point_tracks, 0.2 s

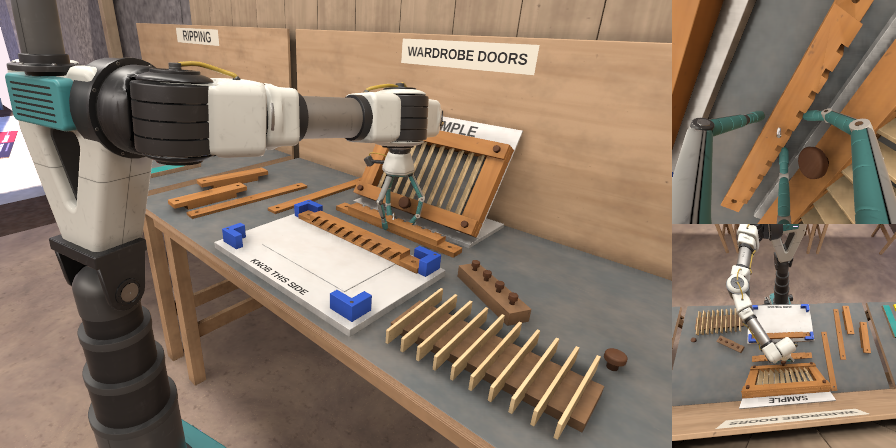R 167 -7 1263, 0 91 42, 72 -29 63, 67, tips 0 -40 200, 35 20 200, -35 20 199. Base. Camera 549, 0 -91 -42
0: (396.6, 180.2, 1.213)
1: (384.0, 225.1, 1.236)
2: (403.8, 216.2, 1.291)
3: (0.000, -0.040, 0.200)
4: (0.035, 0.020, 0.200)
5: (-0.035, 0.020, 0.199)
base: (0.000, 0.000, 0.000)

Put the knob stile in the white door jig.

0: (396.7, 180.5, 1.213)
1: (384.0, 225.3, 1.236)
2: (403.7, 216.5, 1.291)
4: (0.034, 0.020, 0.199)
